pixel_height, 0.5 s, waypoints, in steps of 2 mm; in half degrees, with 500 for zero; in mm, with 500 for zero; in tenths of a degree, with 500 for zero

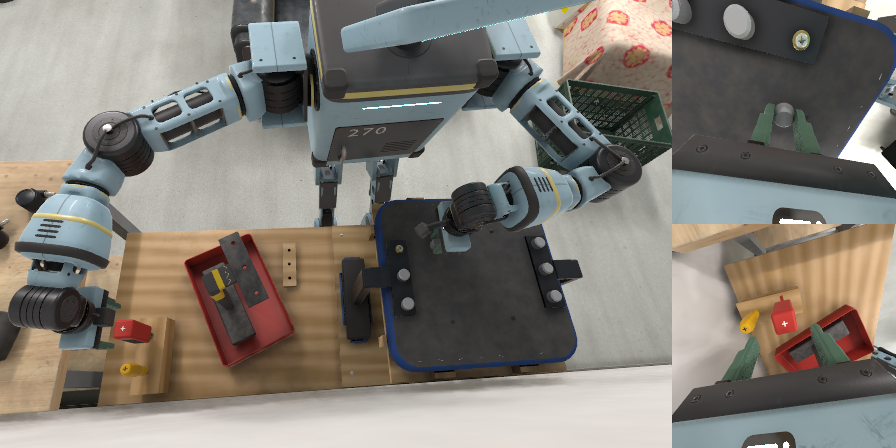R -420 833 111, 0 100 0, -7 0 100, 72. L 312 821 315, -1 100 0, -6 0 100, 27. Base. Camera 1836, 7 91 40, 100 -7 0

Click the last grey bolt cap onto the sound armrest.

R109325501500500500500 L404241516500500500474 B500500500
